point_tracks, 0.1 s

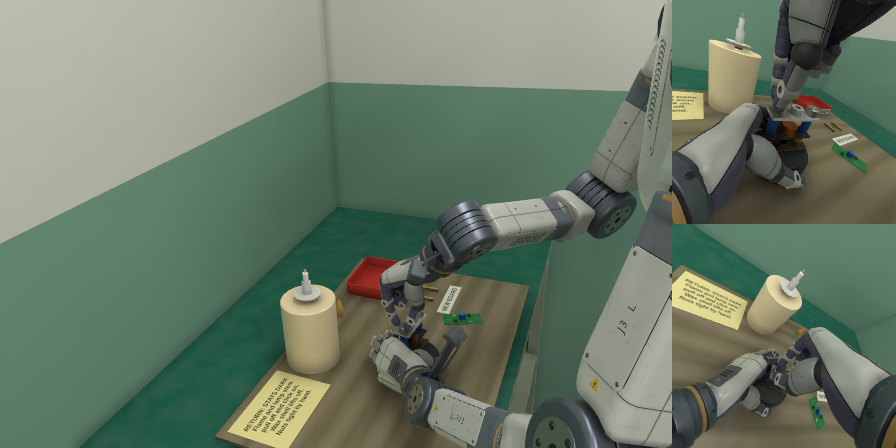R 114 166 979, 6 90 43, -75 -25 61, 2, tips 17 35 124, 16 60 126, 7 43 74, -10 40 67, -21 39 59. L 143 229 1040, 41 9 91, 83 37 -42, 88, tips 15 7 124, 21 -93 126, 5 -98 125, -12 -102 121, -28 -93 108. Base. Camera 696, -6 -90 -43
0: (401.3, 258.7, 0.927)
1: (407.0, 322.2, 0.972)
2: (396.4, 317.7, 0.986)
3: (0.017, 0.035, 0.124)
4: (0.016, 0.060, 0.126)
5: (0.007, 0.043, 0.074)
6: (-0.010, 0.040, 0.067)
7: (-0.021, 0.039, 0.059)
10: (392.5, 356.7, 0.932)
11: (440.6, 362.8, 1.018)
12: (387.8, 335.7, 1.063)
13: (0.015, 0.007, 0.124)
14: (0.021, -0.093, 0.126)
15: (0.005, -0.098, 0.125)
16: (-0.012, -0.102, 0.121)
17: (-0.028, -0.093, 0.108)
base: (0.000, 0.000, 0.000)

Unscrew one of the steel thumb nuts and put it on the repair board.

0: (401.5, 261.2, 0.930)
1: (408.1, 322.3, 0.980)
2: (395.9, 321.7, 0.984)
3: (0.015, 0.035, 0.125)
4: (0.015, 0.058, 0.125)
5: (0.006, 0.044, 0.074)
10: (392.2, 356.7, 0.932)
11: (436.6, 360.7, 1.021)
12: (391.2, 337.6, 1.060)
13: (0.016, 0.004, 0.125)
14: (0.021, -0.092, 0.126)
15: (0.004, -0.097, 0.125)
16: (-0.012, -0.101, 0.121)
17: (-0.028, -0.092, 0.108)
